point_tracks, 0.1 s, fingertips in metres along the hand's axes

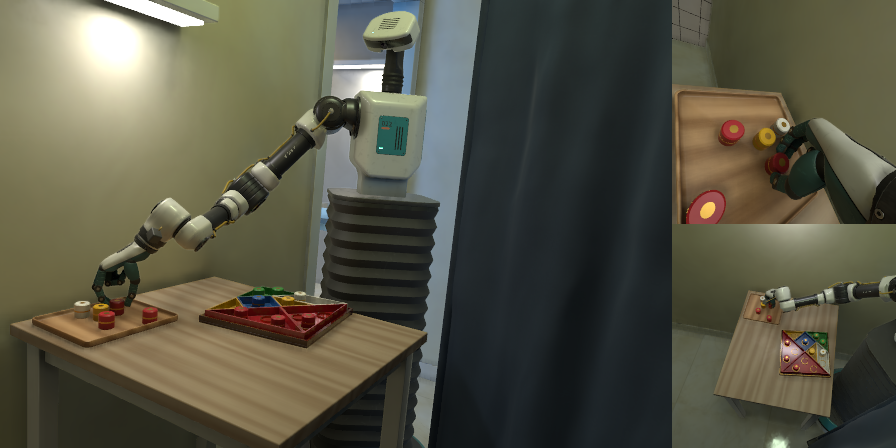R -497 174 1135, -9 99 13, -97 -5 -22, 28, tips 15 24 125, 24 68 125, 6 67 125, -10 40 66, -21 39 60. Base. Camera 1206, 9 -99 -14
0: (117.5, 247.6, 1.119)
1: (127.3, 299.7, 1.140)
2: (104.6, 299.3, 1.129)
3 thumb: (0.015, 0.024, 0.125)
4 index: (0.024, 0.068, 0.125)
5 middle: (0.006, 0.067, 0.125)
6 ring: (-0.010, 0.040, 0.066)
7 little: (-0.021, 0.039, 0.060)
base: (0.000, 0.000, 0.000)

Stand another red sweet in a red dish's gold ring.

0: (117.7, 247.1, 1.120)
1: (126.6, 299.1, 1.141)
2: (105.8, 298.7, 1.131)
3 thumb: (0.015, 0.024, 0.124)
4 index: (0.024, 0.064, 0.125)
5 middle: (0.007, 0.067, 0.125)
7 little: (-0.021, 0.039, 0.059)
